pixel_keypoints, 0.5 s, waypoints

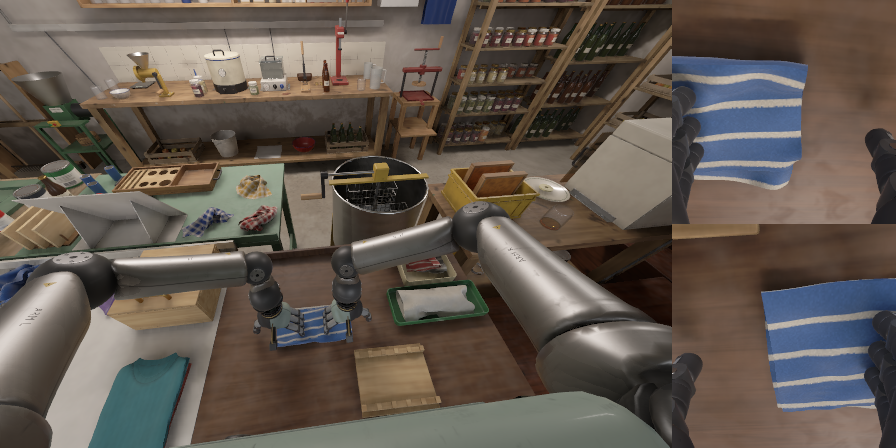R 36 318 734, 4 68 73, -99 11 -5, 124, tips 0 -71 145, 23 70 147, 0 70 147, -23 70 147. L -179 332 716, -3 69 72, -99 6 -9, 123, tips 0 71 145, 23 -70 147, 0 -70 147, -23 -70 147. Base. Camera 778, 0 -69 -73

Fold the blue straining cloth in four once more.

R510622509t500500500i500500500m500500500r500500500 L437633508423658508465652507t500501500i500500500m500500500r500500500 B500500500
